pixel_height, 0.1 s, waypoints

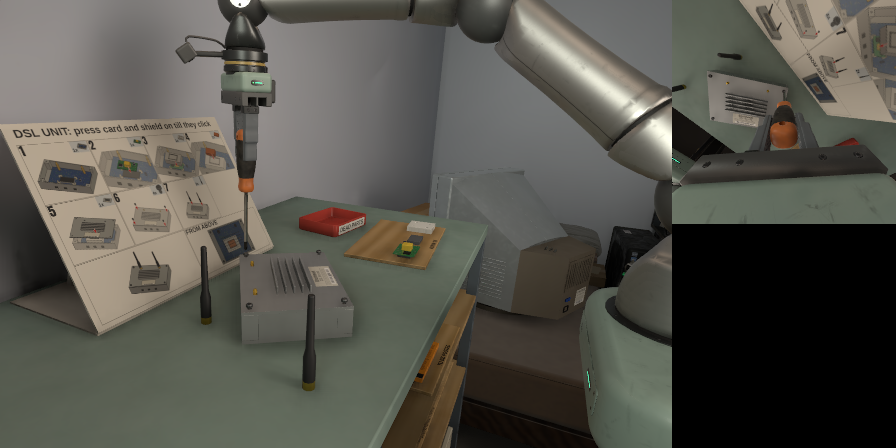R -142 95 734, 0 100 0, -49 0 87, 31. Base. Camera 322, 1 28 96, 100 -4 0

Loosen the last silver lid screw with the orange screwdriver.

R244150227500533500491 B500499500
